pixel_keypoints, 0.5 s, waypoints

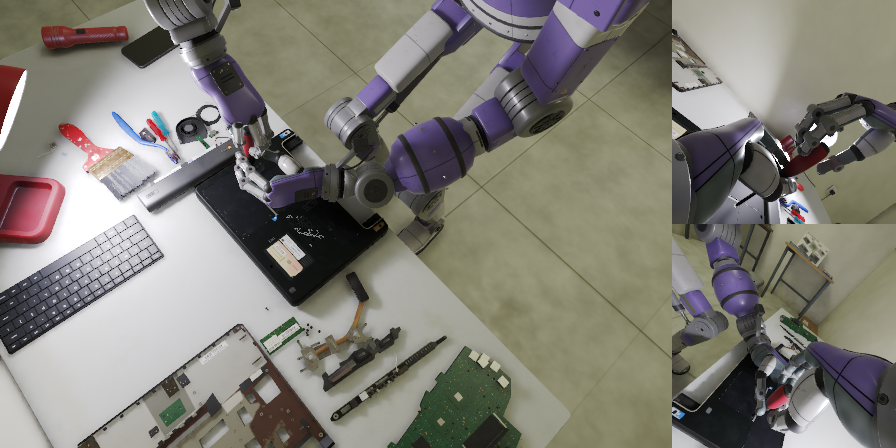R -143 -142 770, -9 49 87, 67 67 -31, 40, tips 15 19 124, 23 74 125, 6 74 125, -10 40 66. L -153 -114 812, -80 -56 24, 60 -67 45, 10, tips 16 -30 125, 21 -54 126, 4 -55 125, -10 -35 99. Base. Camera 788, 8 -45 -89

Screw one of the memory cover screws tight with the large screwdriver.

R403285497391373476430363518t500500500i500499500m500500500r500500500 L464456500417390501403408498i500500500m500500500r500500500 B500500500
